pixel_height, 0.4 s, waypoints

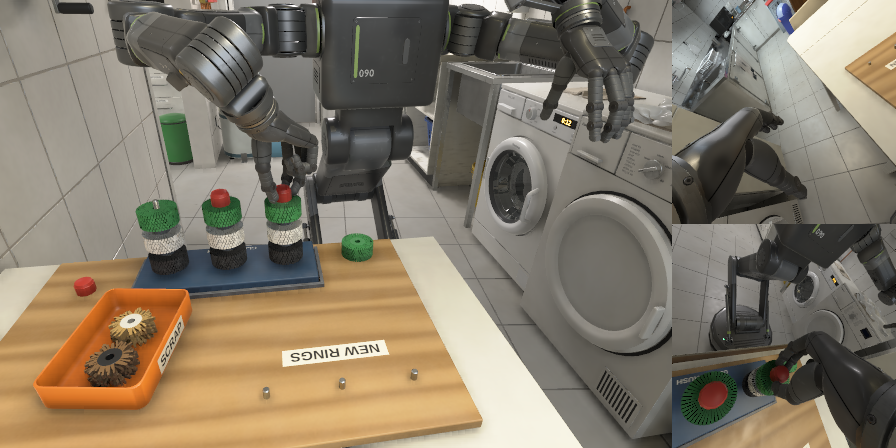R -82 254 555, 0 100 0, 55 0 84, 23, tips 15 27 125, 24 65 126, 6 65 126, -10 40 66, -22 40 59. L 372 162 614, 0 100 0, -20 0 98, 96, tips 15 12 123, 21 -106 124, 4 -106 125, -13 -107 122, -28 -104 102. Base. Camera 421, 0 49 87, 100 -1 0

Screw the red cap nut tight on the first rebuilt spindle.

R281189167499565501483t501511497i499495498m500496498r500500496l501500497 L570121259 B500500500
